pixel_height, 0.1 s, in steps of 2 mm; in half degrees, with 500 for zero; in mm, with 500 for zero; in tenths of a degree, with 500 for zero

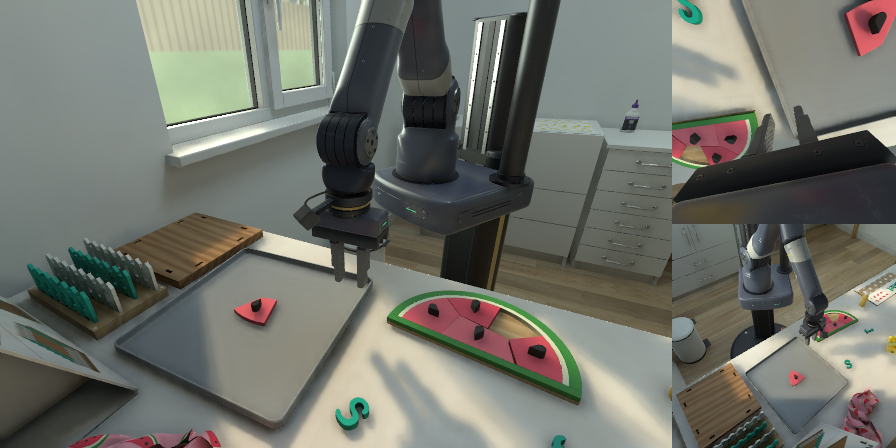R 13 328 473, 1 100 -1, -88 1 47, 30. Base. Camera 1209, -2 44 90, 100 4 0

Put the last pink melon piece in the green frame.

R319275440500502501500 B500500500
